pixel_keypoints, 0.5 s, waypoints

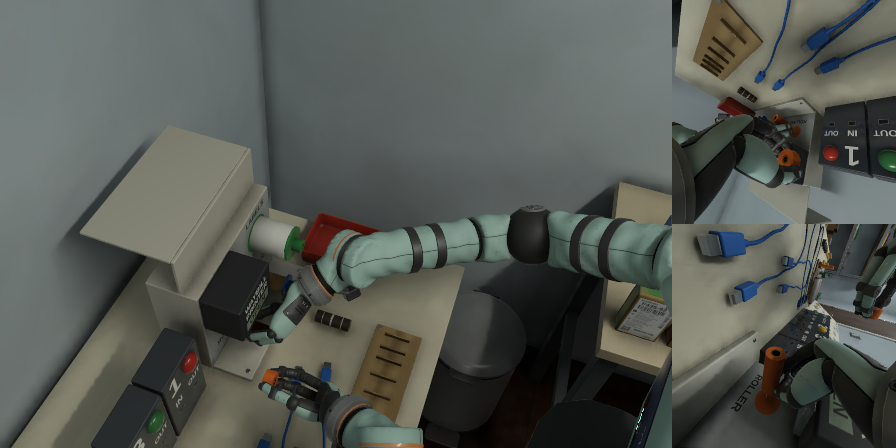R -135 159 1025, -80 15 58, -30 74 -60, 2, tips 7 32 102, 18 51 105, 4 42 103. L -86 214 869, -94 -28 19, -23 10 -97, 20, tips 12 -22 105, 18 -55 105, 4 -56 105. Base. Camera 968, 3 -65 -76

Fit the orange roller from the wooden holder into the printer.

R472642504418638507411662502t501494501i501506500m500508501 L519781501432741509438731492t499491498i500505498m500505499
